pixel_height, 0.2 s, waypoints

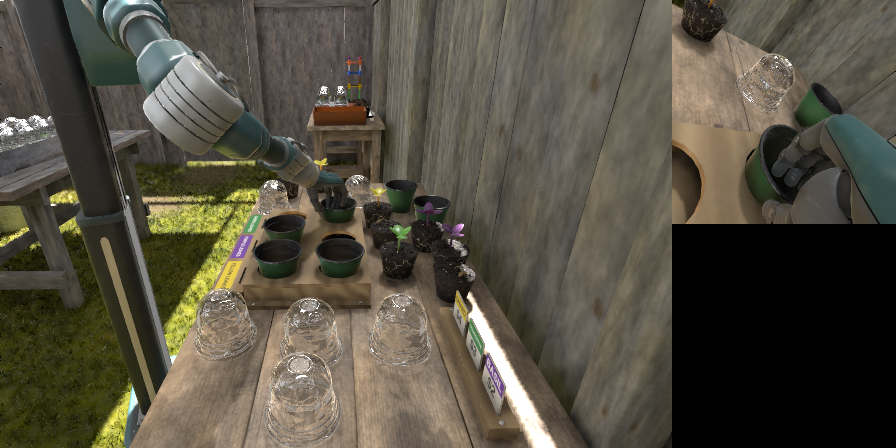R -31 383 912, 14 97 17, 55 -22 80, 22, tips 15 28 125, 21 66 126, 4 64 125, -12 62 121, -28 64 109. Base. Camera 470, 0 43 90, 100 1 0

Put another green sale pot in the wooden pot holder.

R325207088500500500501t500499500i500500499m500501500r500504501l501504500 B500500500
